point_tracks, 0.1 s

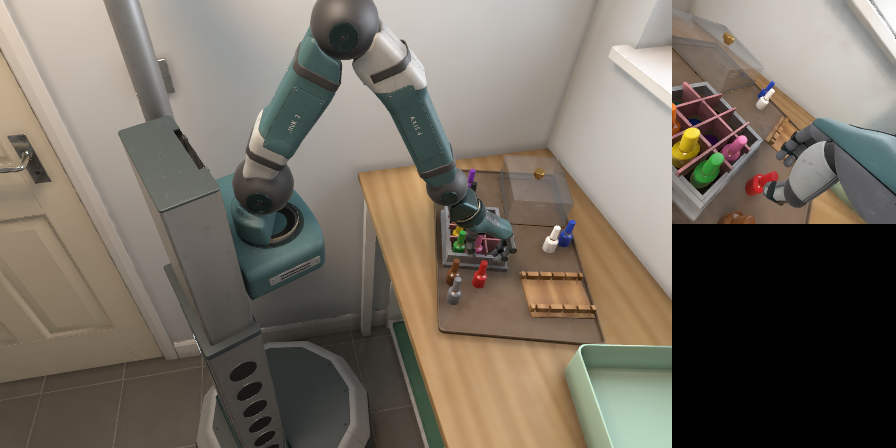R 324 65 1059, 2 70 71, 100 1 -4, 34, tips 15 22 125, 21 71 126, 4 71 125. Base. Camera 908, -2 -70 -71
0: (495.9, 213.1, 0.973)
1: (471.5, 252.5, 1.060)
2: (496.6, 252.9, 1.058)
3: (0.015, 0.022, 0.125)
4: (0.021, 0.071, 0.126)
5: (0.004, 0.071, 0.125)
base: (0.000, 0.000, 0.000)

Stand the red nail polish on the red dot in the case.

0: (495.7, 214.1, 0.973)
1: (471.4, 253.5, 1.059)
2: (496.6, 253.9, 1.057)
3: (0.016, 0.022, 0.125)
4: (0.021, 0.070, 0.126)
5: (0.004, 0.070, 0.125)
